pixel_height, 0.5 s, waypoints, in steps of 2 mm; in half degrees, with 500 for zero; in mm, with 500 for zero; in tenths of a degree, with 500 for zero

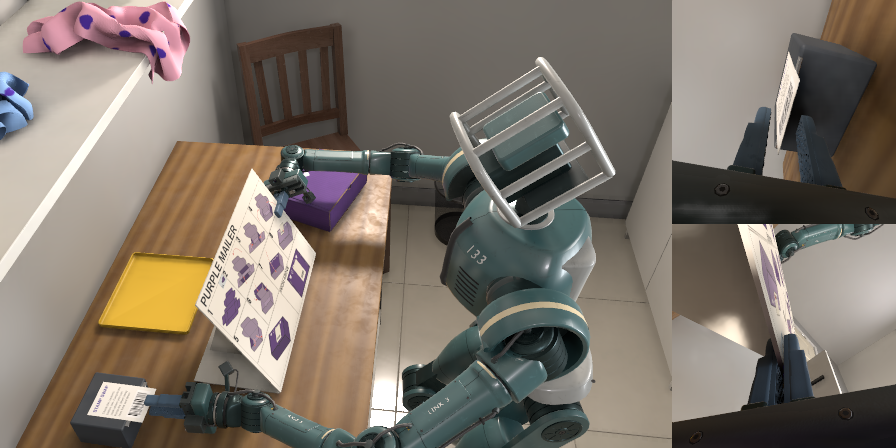R -167 1026 1156, -14 2 -99, 87 -47 -14, 3. L -383 1111 684, -99 5 12, 5 100 -1, 24. Base. Camera 2009, -1 68 73, 100 2 0

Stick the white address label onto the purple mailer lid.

R275211492499500501497 L148404448500500500476 B500500500
